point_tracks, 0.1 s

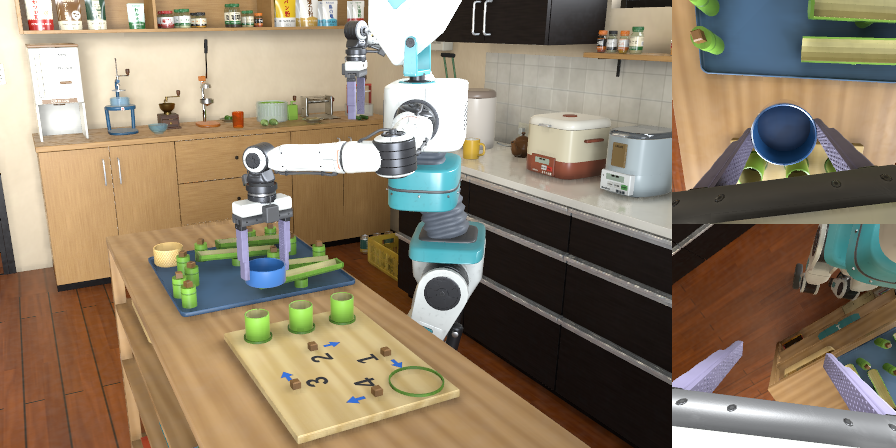R 67 -364 2162, 1 96 29, -24 28 -93, 128. L -162 103 1509, 1 96 29, 80 -18 57, 92. Base. Camera 656, -1 -96 -29
0: (355.3, 74.4, 2.127)
1: (360.0, 109.1, 2.230)
2: (350.6, 114.8, 2.093)
10: (262.0, 217.8, 1.474)
11: (284.9, 262.7, 1.541)
12: (242.6, 273.6, 1.477)
base: (0.000, 0.000, 0.000)

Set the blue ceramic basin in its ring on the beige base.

0: (355.4, 74.4, 2.127)
1: (360.1, 109.0, 2.231)
2: (350.6, 114.9, 2.093)
10: (276.8, 220.9, 1.435)
11: (299.1, 267.1, 1.501)
12: (258.0, 278.2, 1.439)
